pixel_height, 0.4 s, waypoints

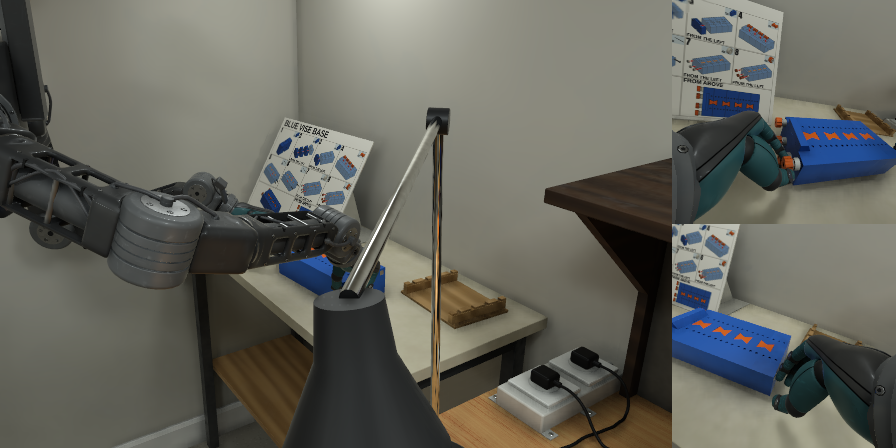R 19 540 1097, -24 93 29, 77 0 64, 20, tips 15 29 124, 24 64 126, 6 64 125, -10 40 66. L -140 542 1319, 47 70 -54, -73 -3 -68, 6, tips 14 -32 124, 15 -62 125, 7 -45 63, -10 -43 56. Base. Camera 595, 0 34 94, 100 0 0

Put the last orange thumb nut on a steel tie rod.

R344288054500500500501t500500500i501502500m500500500r500500500 L275248051527500466494t503481493i503519493m500500500r500499500 B500500500
